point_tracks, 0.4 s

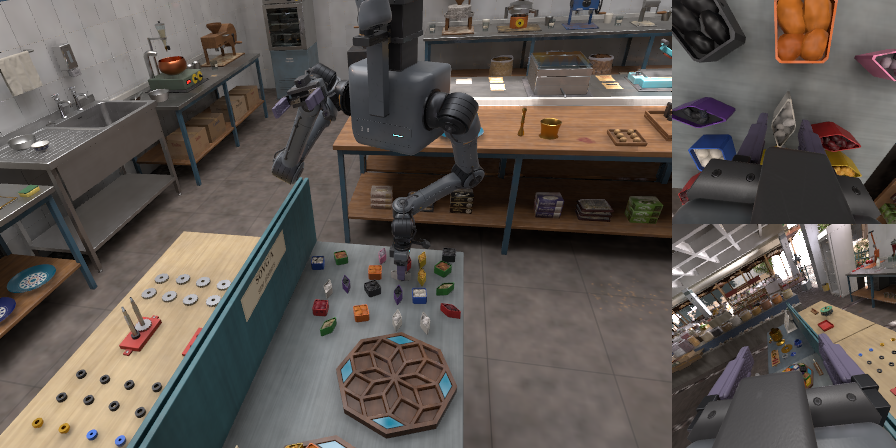R -110 -301 1139, -34 60 -72, -87 8 48, 94. L 256 186 1698, 8 83 55, 28 -55 79, 45. Base. Camera 1143, -8 -83 -55
0: (309.9, 88.9, 1.226)
1: (311.0, 101.9, 1.112)
2: (274.5, 111.3, 1.167)
10: (401.3, 246.3, 1.632)
11: (402.6, 266.0, 1.724)
12: (400.0, 276.7, 1.672)
base: (0.000, 0.000, 0.000)

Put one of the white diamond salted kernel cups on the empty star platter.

0: (309.9, 88.9, 1.226)
1: (310.9, 102.0, 1.112)
2: (274.5, 111.3, 1.167)
10: (401.4, 246.9, 1.634)
11: (402.6, 266.6, 1.725)
12: (400.0, 277.3, 1.674)
